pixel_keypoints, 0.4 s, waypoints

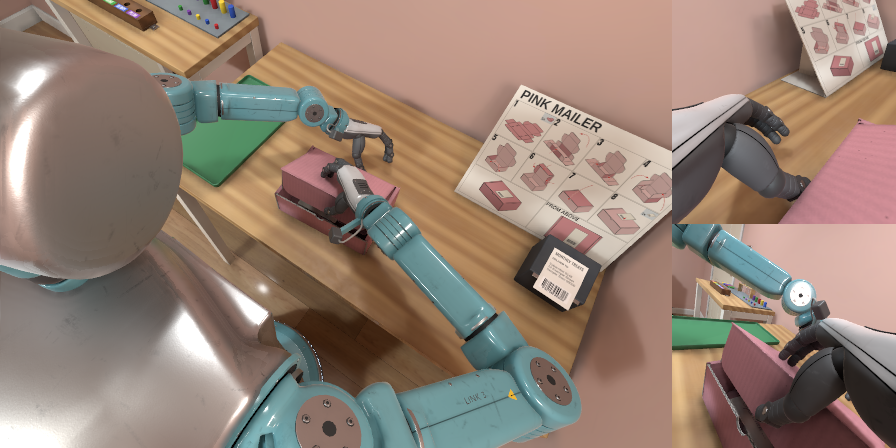R -17 -70 737, -50 10 86, -3 -100 10, 65, tips 14 6 125, 21 85 125, 5 87 125. L 100 -150 859, 30 77 56, -83 50 -24, 60, tips 15 -10 125, 22 -85 125, 4 -84 125. Base. Camera 1553, 2 -45 -89

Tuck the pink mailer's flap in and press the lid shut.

R520439519491482514490436518t497502500i500501500m499499501 L526338496526415497550395495t501497500i500506500m500505500 B500500500
